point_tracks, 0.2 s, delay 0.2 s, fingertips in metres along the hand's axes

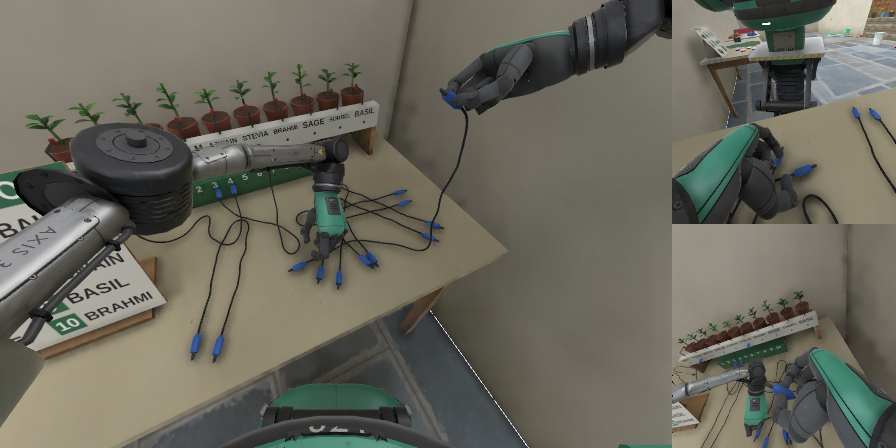R 170 -179 349, -78 54 30, -12 -60 79, 2, tips 19 34 107, 18 56 109, 7 46 62, -10 44 55, -22 42 50. L -61 59 527, -44 73 52, -46 -68 57, 14, tips 17 -27 106, 17 -67 107, 6 -43 74, -10 -40 66, -22 -39 59. Base. Head 0 43. Camera 492, 0 -64 -77
0: (530.1, 42.2, 0.313)
1: (451.4, 105.5, 0.340)
2: (444.1, 102.7, 0.357)
3 thumb: (0.019, 0.034, 0.107)
4 index: (0.018, 0.056, 0.109)
5 middle: (0.007, 0.046, 0.062)
6 ring: (-0.010, 0.044, 0.055)
7 little: (-0.022, 0.042, 0.050)
10: (330.6, 208.7, 0.464)
11: (305.2, 243.6, 0.536)
12: (311.1, 254.6, 0.517)
13 thumb: (0.017, -0.027, 0.106)
14 index: (0.017, -0.067, 0.107)
15 middle: (0.006, -0.043, 0.074)
16 ring: (-0.010, -0.040, 0.066)
17 little: (-0.022, -0.039, 0.059)
base: (0.000, 0.000, 0.000)
head: (0.001, 0.750)

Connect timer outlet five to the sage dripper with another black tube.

0: (530.4, 42.3, 0.312)
1: (451.2, 105.5, 0.340)
2: (444.6, 102.9, 0.356)
3 thumb: (0.019, 0.046, 0.101)
4 index: (0.021, 0.043, 0.100)
7 little: (-0.021, 0.042, 0.050)
10: (331.8, 212.6, 0.473)
11: (306.5, 246.7, 0.544)
12: (312.4, 257.6, 0.525)
13 thumb: (0.017, -0.026, 0.106)
14 index: (0.018, -0.067, 0.107)
15 middle: (0.006, -0.044, 0.074)
17 little: (-0.021, -0.039, 0.059)
